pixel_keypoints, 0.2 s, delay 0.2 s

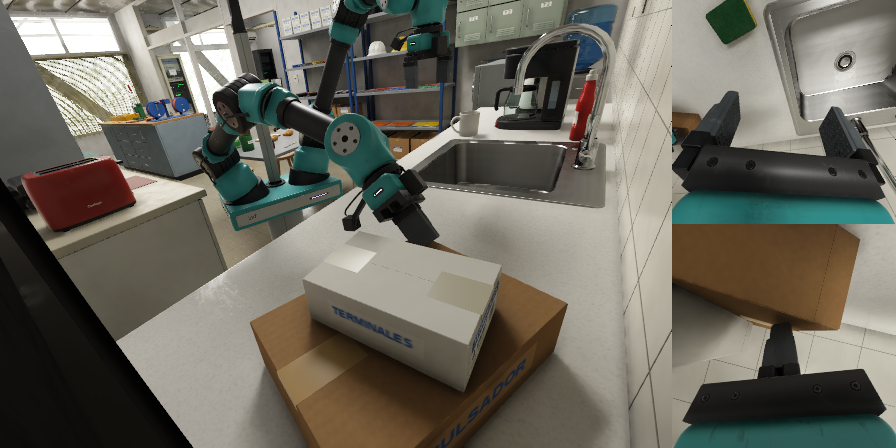R 132 20 453, 54 81 -23, 53 -10 84, 0. L 237 -371 777, 13 88 46, 87 -32 37, 94. Camera 346, -13 -88 -46

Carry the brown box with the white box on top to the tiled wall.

R543418593581503597585501602 L591203500
